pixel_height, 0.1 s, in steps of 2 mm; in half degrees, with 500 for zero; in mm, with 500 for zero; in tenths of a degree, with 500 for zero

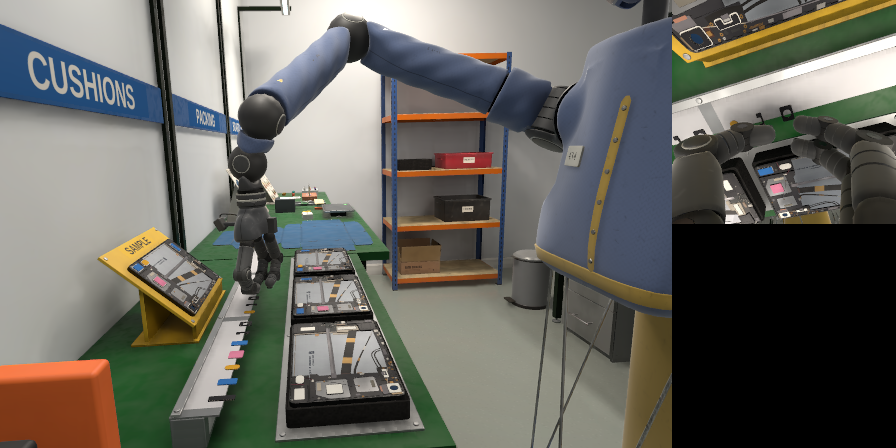R -170 295 858, 3 100 -1, 26 0 97, 19, tips 0 -22 159, 15 20 160, -15 20 160. Base. Camera 1163, -1 18 98, 100 3 0

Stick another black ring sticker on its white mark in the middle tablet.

R253288433500470501500t500500500i500500500m500500500 B500500500
